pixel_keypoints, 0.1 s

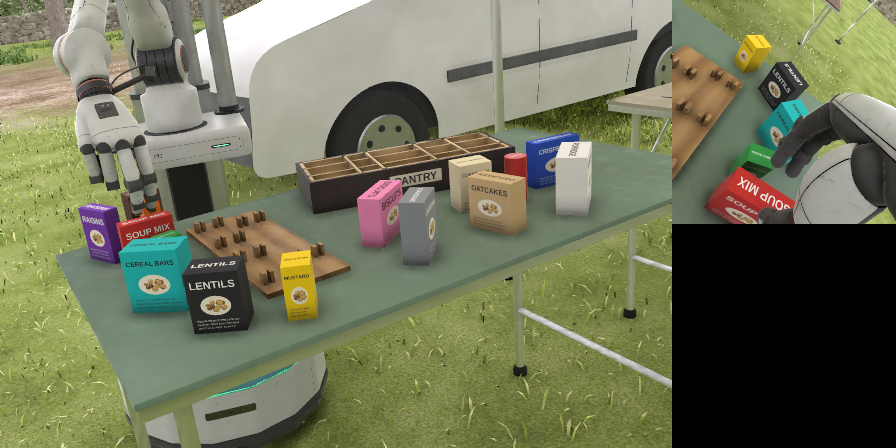R -359 -46 1252, 12 93 34, 45 26 -86, 47, tips 22 32 177, 34 101 178, 9 101 178, -14 57 94, -30 56 85. Base. Camera 491, -12 -93 -34

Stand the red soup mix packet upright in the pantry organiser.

R289366500300456502307469498t500500500i500500500m500500500r500501499l501500500
